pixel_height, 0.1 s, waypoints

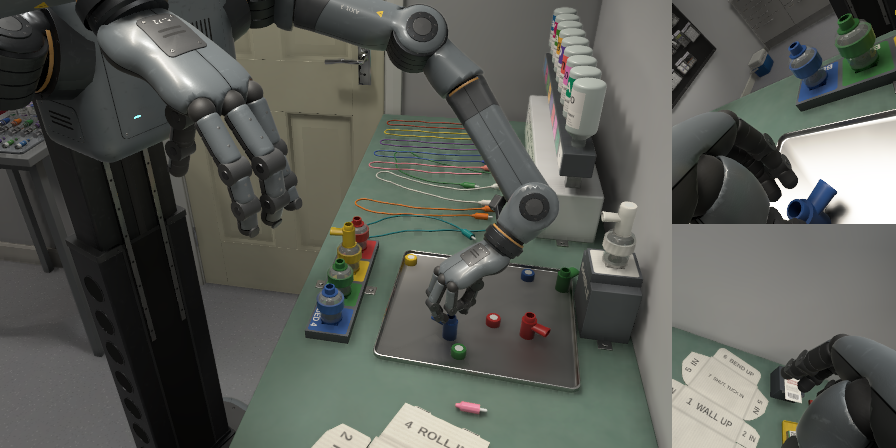R -98 222 423, 0 100 0, 79 0 -61, 96, tips 17 -13 122, 29 106 123, 6 107 125, -18 107 121. L 172 664 772, -7 100 -2, 95 7 31, 25, tips 17 -26 124, 25 -68 124, 6 -67 125, -13 -41 67. Base. Camera 729, -2 53 85, 100 4 0

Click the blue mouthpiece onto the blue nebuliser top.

R225180507 L451312055500500500501t500500499i500499500m500500499r500500500 B500500500
